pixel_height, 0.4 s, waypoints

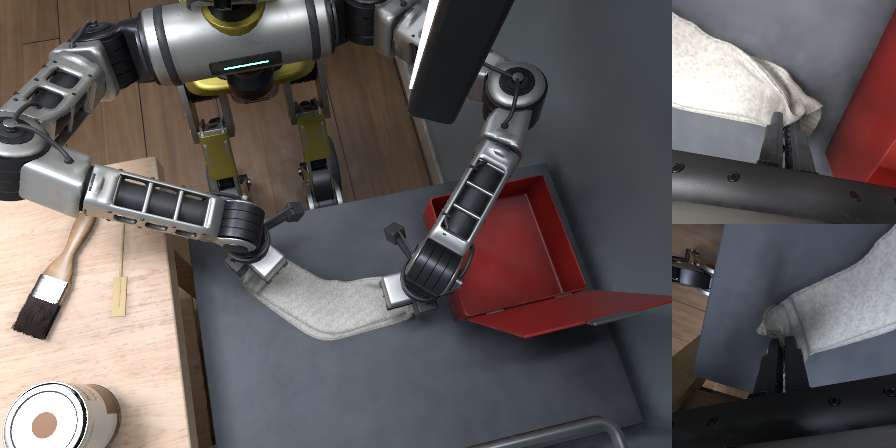R -119 891 226, 1 100 0, 76 -1 -65, 5. L 141 894 169, -1 100 0, 97 1 26, 5. Base. Camera 943, 2 95 32, 100 -2 0

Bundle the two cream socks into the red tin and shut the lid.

R275274086500480501495 L410295058495499518499
